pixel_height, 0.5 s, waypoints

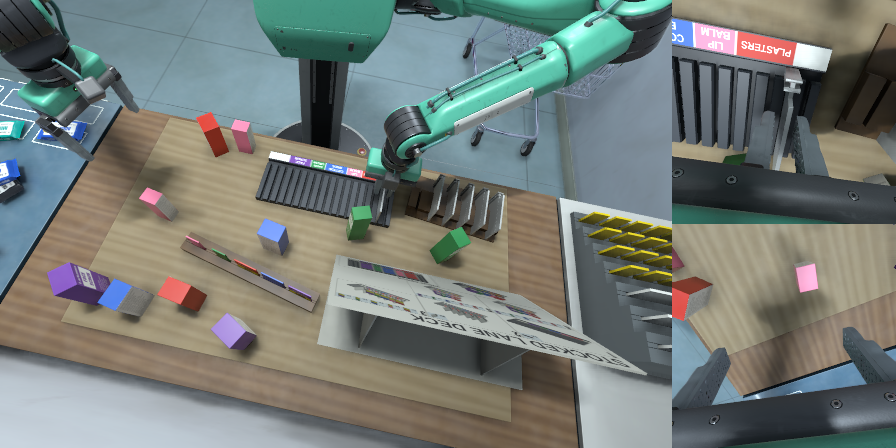R -372 474 374, 0 100 1, -41 1 -91, 110. L 161 654 372, 0 100 -1, 98 0 -20, 19. Base. Camera 728, 6 92 39, 100 -7 0

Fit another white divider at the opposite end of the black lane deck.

R108128253 L392176132 B500500500
